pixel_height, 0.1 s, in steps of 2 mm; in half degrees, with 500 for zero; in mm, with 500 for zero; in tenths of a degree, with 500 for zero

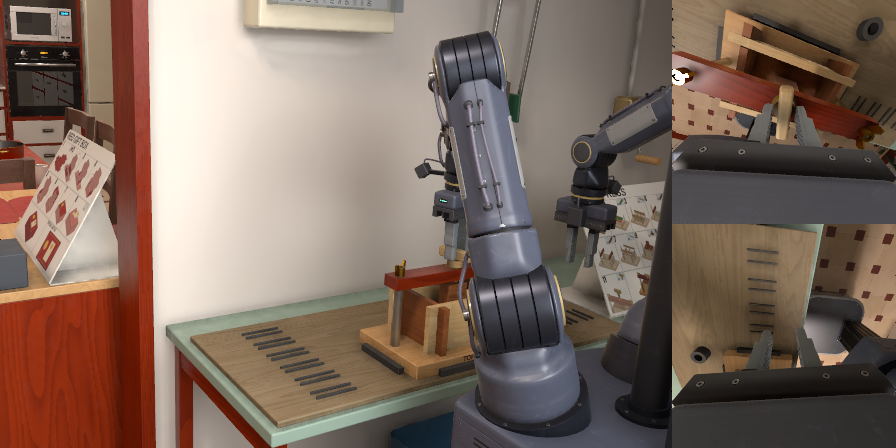R 521 430 1446, 0 100 0, 68 0 -73, 31. L 247 395 1341, 0 100 0, 69 0 72, 29. Base. Camera 1402, 1 25 97, 100 -5 0

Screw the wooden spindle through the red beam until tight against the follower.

R578258486 L456242512500499500500 B500500500
